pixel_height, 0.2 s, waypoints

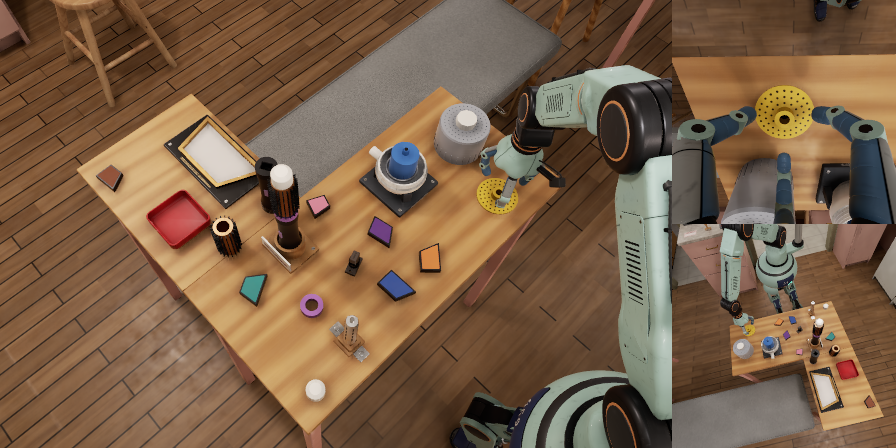R 369 1034 626, 0 100 0, -98 0 -22, 72, tips 0 -44 147, 38 22 147, -38 22 147. Base. Camera 1084, 1 89 46, 100 -2 0

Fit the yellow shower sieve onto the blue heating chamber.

R502184048500500500501i501501500m500500500 B500500500
